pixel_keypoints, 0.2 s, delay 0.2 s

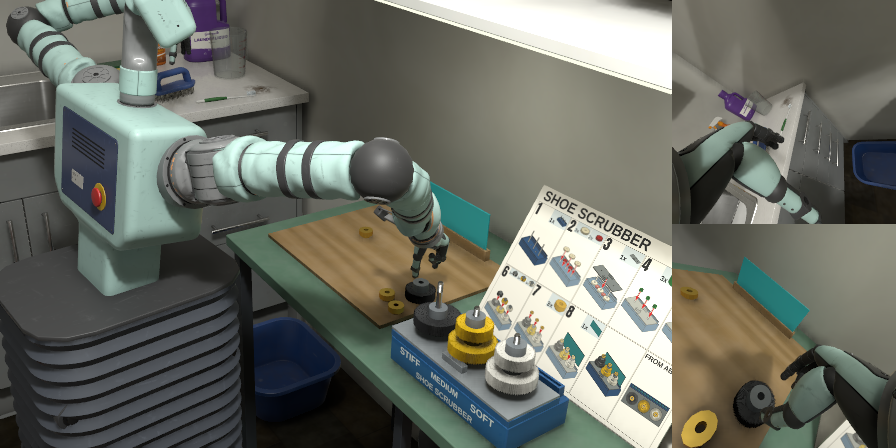R 176 86 1577, -16 80 58, 75 -28 60, 28, tips 12 12 105, 12 67 106, 5 37 63. L -380 -410 1954, -2 89 45, -19 44 -88, 81, tips 13 10 103, 18 -89 104, 3 -90 105. Base. Camera 862, 2 -89 -45

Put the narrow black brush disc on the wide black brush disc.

R598507512577584513591573510t500500500m500500500 L341173500336256500351240500
